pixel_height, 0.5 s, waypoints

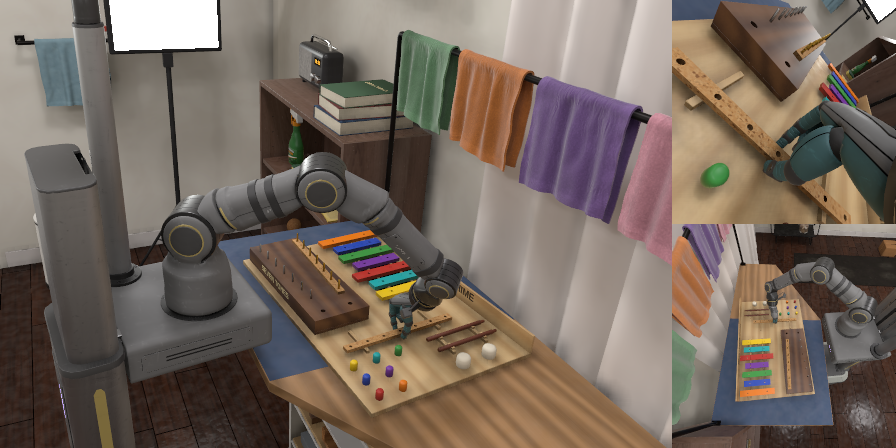R 175 809 1132, 0 100 0, -49 0 87, 10, tips 12 23 104, 13 55 106, 5 36 62. Base. Camera 838, 2 44 90, 100 -4 0

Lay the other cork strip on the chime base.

R399329029500500500490t501504499i501493498m500500498 B500500500
